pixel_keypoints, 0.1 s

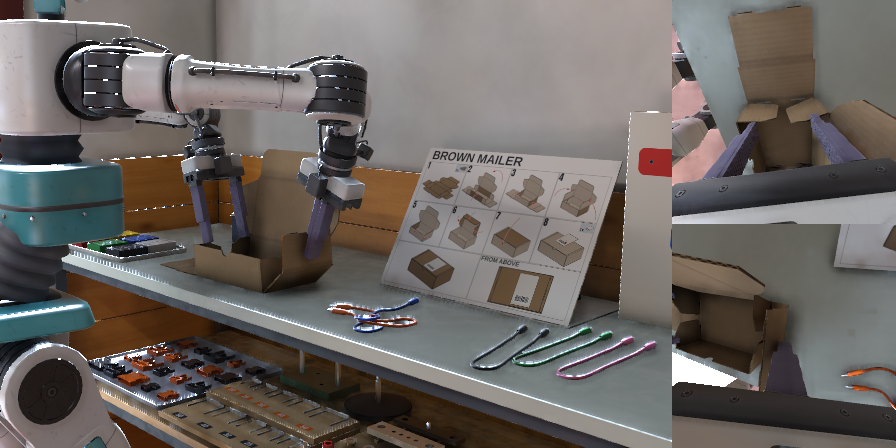R -44 51 1609, -24 89 39, 65 45 -61, 0. L -232 22 1800, 19 98 -3, 68 -11 73, 87. Base. Camera 393, 0 -99 -16

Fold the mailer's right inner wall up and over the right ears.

R480441513463525511470531511 L377443500408521501366531499 B500500500
